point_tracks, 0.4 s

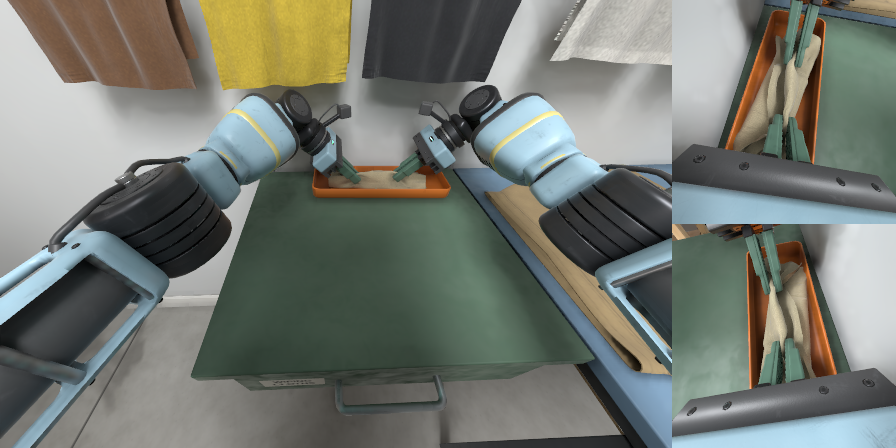R 157 -125 567, -68 50 53, -4 -75 66, 6. L 48 -120 566, 68 47 56, 1 76 -65, 7. Base. Head 0 45. Camera 1152, 0 -71 -71
0: (441.3, 140.5, 0.503)
1: (398.1, 176.7, 0.559)
2: (395.9, 170.5, 0.576)
10: (319.7, 144.0, 0.498)
11: (354.2, 179.0, 0.557)
12: (353.5, 172.3, 0.575)
base: (0.000, 0.000, 0.000)
head: (-0.002, 0.785)

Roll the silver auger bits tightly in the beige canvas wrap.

0: (441.5, 142.1, 0.503)
1: (398.1, 177.8, 0.559)
2: (395.8, 171.3, 0.576)
10: (320.5, 144.4, 0.496)
11: (354.7, 179.1, 0.558)
12: (353.9, 172.2, 0.574)
head: (-0.003, 0.783)
